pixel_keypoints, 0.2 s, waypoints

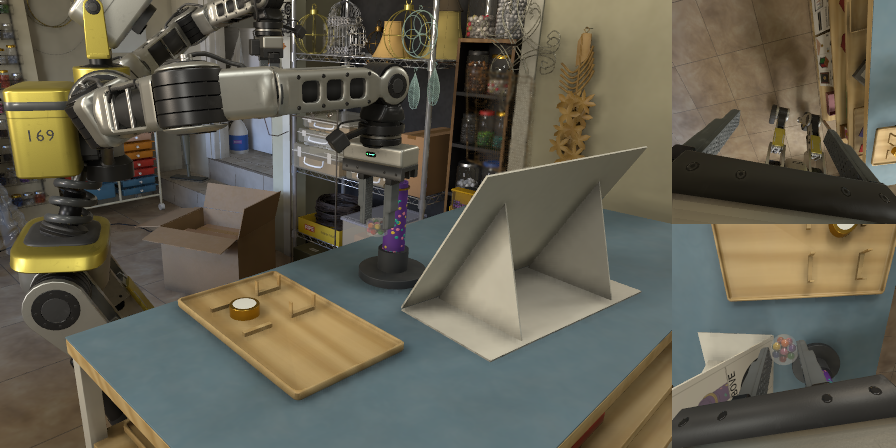R 66 -9 898, -2 95 32, -77 -21 59, 34. L -162 -330 1368, -2 95 32, 31 31 -90, 110. Base. Camera 441, 2 -95 -32

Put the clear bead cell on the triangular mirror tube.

R551344537559456540536449531 L432219500 B500500500
